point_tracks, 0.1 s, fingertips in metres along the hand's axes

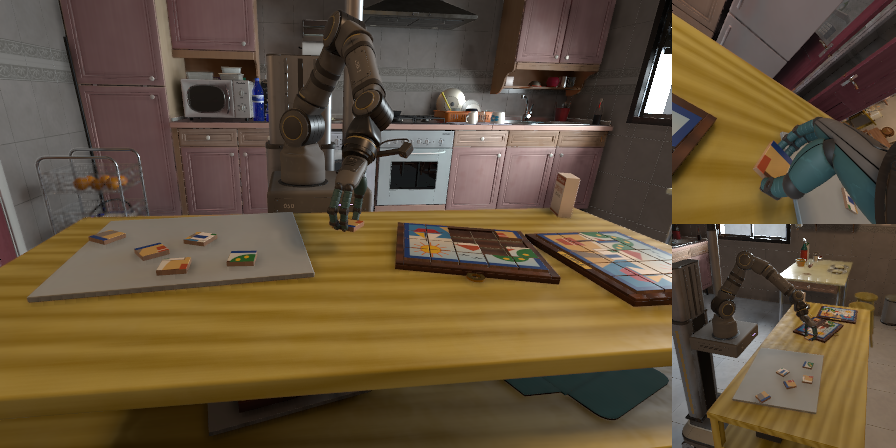R 23 -6 649, -4 95 31, -48 25 -84, 41, tips 13 12 104, 18 65 105, 3 66 105. Base. Camera 1095, 2 -94 -33
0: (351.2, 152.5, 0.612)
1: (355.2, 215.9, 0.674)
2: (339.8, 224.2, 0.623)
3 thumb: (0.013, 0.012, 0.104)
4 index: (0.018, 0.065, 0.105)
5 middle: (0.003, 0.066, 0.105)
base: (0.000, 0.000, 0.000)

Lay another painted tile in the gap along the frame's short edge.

0: (385.0, 152.7, 0.619)
1: (381.2, 216.3, 0.675)
2: (379.6, 223.3, 0.632)
3 thumb: (0.013, 0.016, 0.104)
4 index: (0.018, 0.062, 0.104)
5 middle: (0.003, 0.064, 0.104)
